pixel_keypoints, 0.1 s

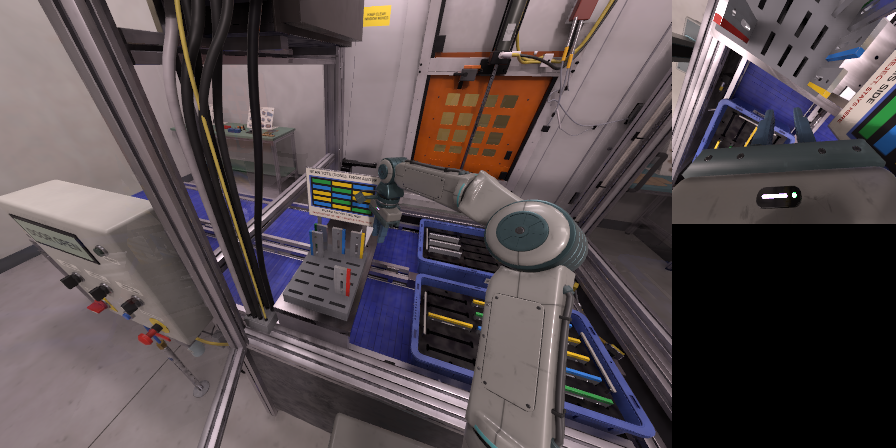R 138 38 734, -9 82 57, -32 -56 76, 27. Base. Head 16 35. Camera 1616, 0 -81 -58

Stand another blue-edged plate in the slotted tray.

R530461513522514516521500517 B500500500 E500500
